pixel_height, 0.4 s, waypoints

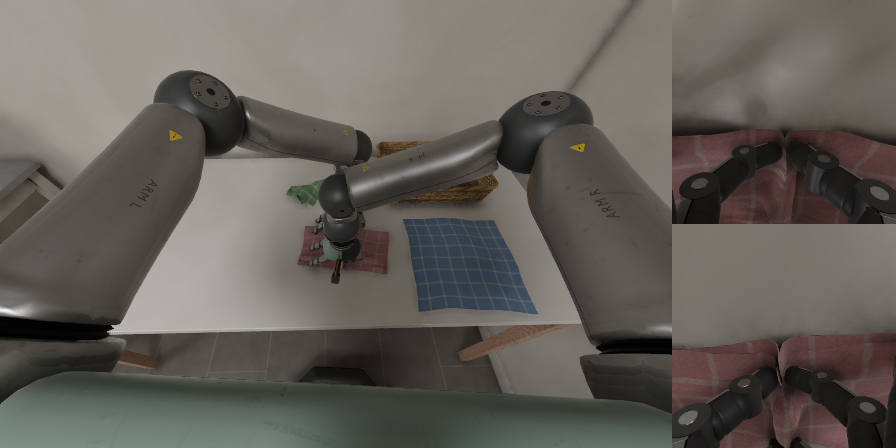R 19 596 335, 3 98 20, -99 1 11, 3, tips 0 -13 143, 23 89 140, 0 8 144, -23 92 138. L 34 596 440, 0 100 -6, 99 -1 -12, 4, tips 0 13 144, 23 -95 135, 0 -9 145, -23 -95 135. Base. Camera 613, 0 79 61, 100 0 0

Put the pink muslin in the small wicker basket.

R342255032501500504497t500508497i500501499m500490495r500498501 L346226032500500503496t500491497i500505504m500513494r500510506 B500500500
